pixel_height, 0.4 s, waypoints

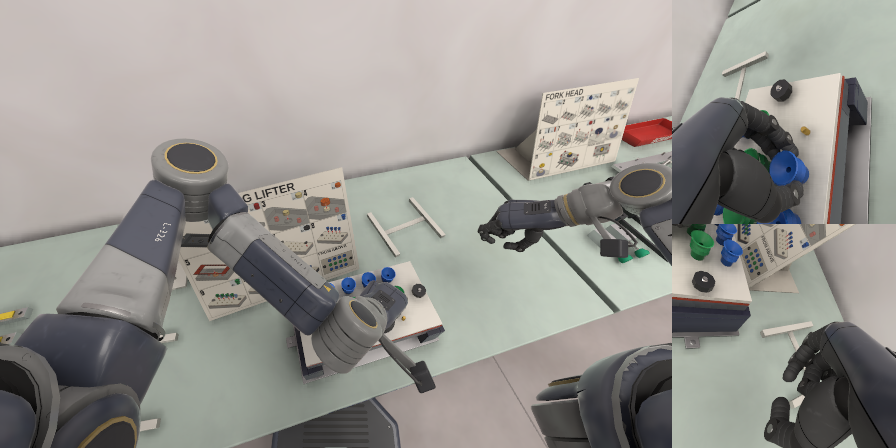R 360 481 313, 0 100 1, -91 -1 42, 7, tips 17 30 107, 18 63 108, 7 43 74, -10 40 66, -21 39 59. L 100 540 164, 1 100 0, -64 1 -77, 20, tips 14 -28 124, 24 -63 125, 6 -63 125, -10 -43 56, -22 -42 51. Base. Head 0 52. Camera 673, 0 79 61, 100 0 0

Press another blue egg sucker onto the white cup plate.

R496244193500500500500t500500500i500500500m500500500r500500500l500500500 L383320134500500500514t500508500i500491500m500492500r500501502l501501501 B500500500 E500499
